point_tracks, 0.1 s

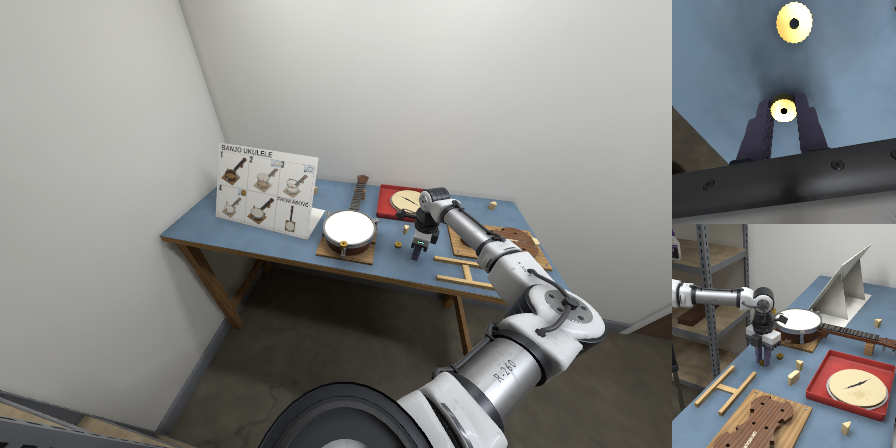R 276 102 771, 0 76 65, 42 -59 69, 23. Base. Camera 605, 0 -75 -66
0: (423.9, 226.6, 0.693)
1: (413.9, 257.0, 0.757)
2: (416.1, 248.5, 0.786)
base: (0.000, 0.000, 0.000)

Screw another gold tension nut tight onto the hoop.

0: (426.5, 218.1, 0.671)
1: (417.4, 248.0, 0.742)
2: (417.0, 243.7, 0.757)
